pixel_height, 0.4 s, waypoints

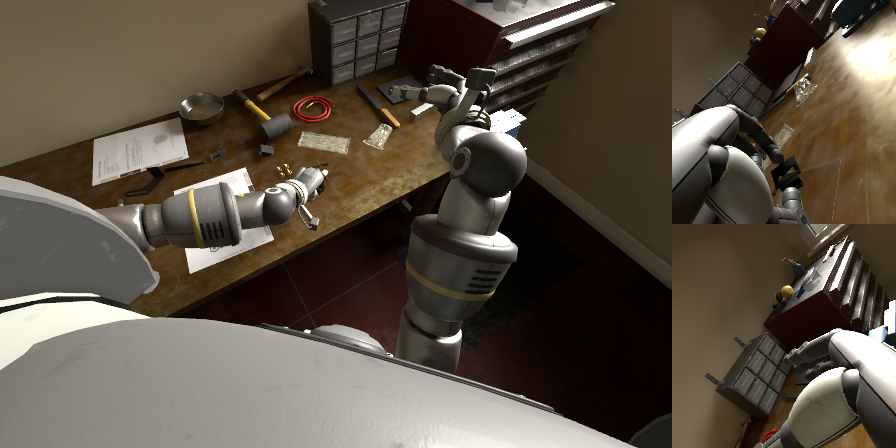R 125 235 392, -65 13 74, 76 9 65, 81, tips 13 -10 103, 18 89 104, 3 90 105, -11 90 102, -24 88 86. L -45 542 418, 11 91 39, -48 39 -79, 14, tips 14 -21 91, 14 -58 91, 5 -37 53, -8 -36 47, -18 -35 42. Camera 600, 0 87 50, 100 0 0

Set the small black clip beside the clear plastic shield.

R415081366 L333169048462466503486t500493498i501507497m500500500r500500500l501501501
